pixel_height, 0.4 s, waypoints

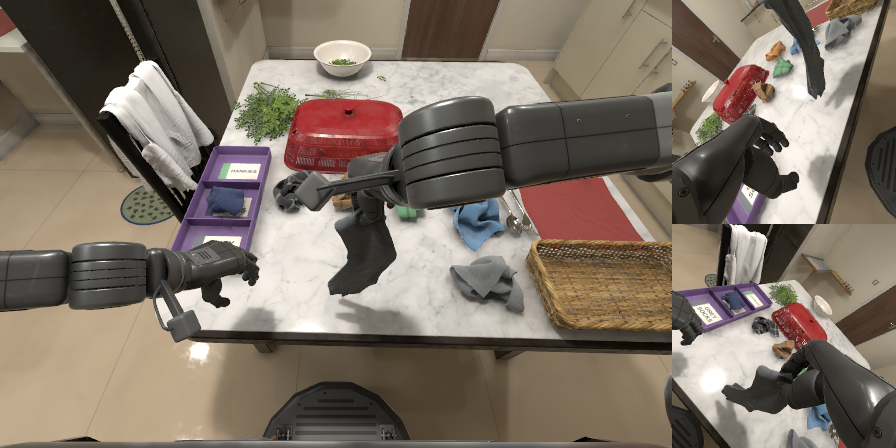R 42 344 269, 0 100 0, -28 0 96, 0, tips 14 43 122, 18 59 126, 4 56 125, -12 51 122, -28 53 109. L -178 500 226, 0 100 0, -64 0 -77, 40, tips 15 -19 124, 21 -74 125, 4 -74 125, -13 -75 121, -28 -77 110. Base. Head 0 52. Camera 646, 0 80 60, 100 0 0

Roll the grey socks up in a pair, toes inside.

R372219295500499500500t505524488i501481492m501492496r500500500l500500500 L236289146500500500499t500500500i500500500m500500500r500500500l500500500 B500500500 E499499
